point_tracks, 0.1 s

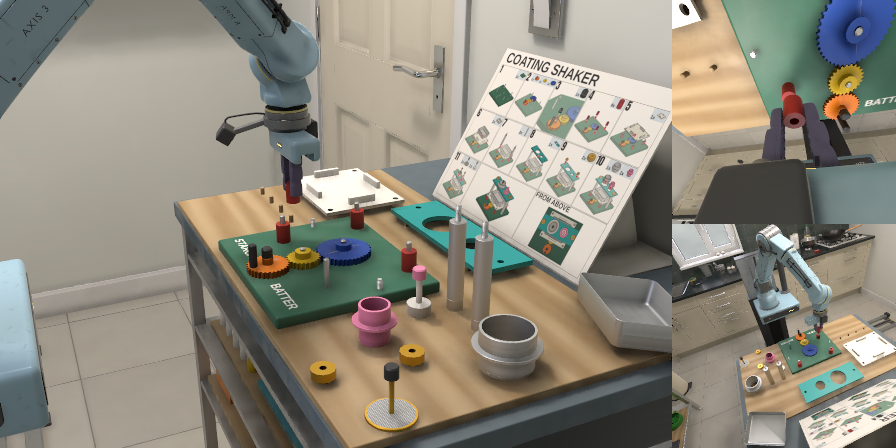R -70 -62 1174, 2 93 38, 41 34 -85, 20. Camera 1367, -2 -93 -38
0: (285.3, 104.8, 1.129)
1: (284.5, 178.4, 1.191)
2: (293.9, 186.0, 1.157)

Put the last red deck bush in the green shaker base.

0: (294.7, 107.3, 1.079)
1: (295.7, 186.1, 1.133)
2: (300.7, 190.2, 1.116)
